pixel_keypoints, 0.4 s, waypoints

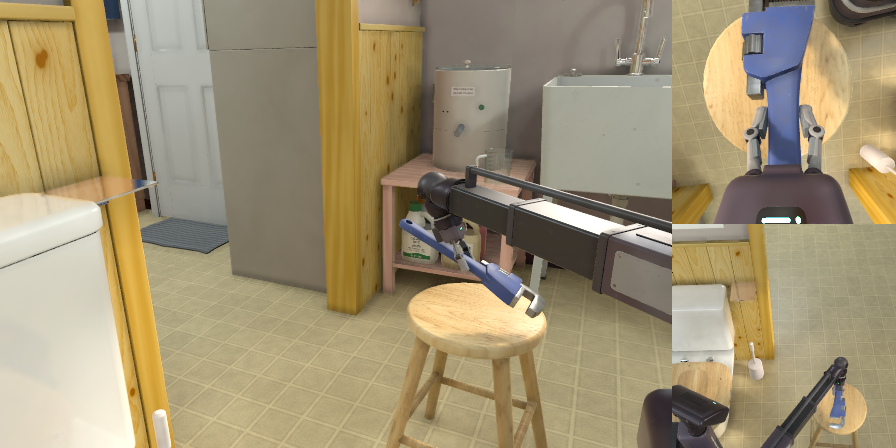R 307 92 1215, 42 91 5, -52 29 -80, 34. Camera 1120, -3 -95 -32

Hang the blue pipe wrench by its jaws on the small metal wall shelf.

R567494464581570445574573471
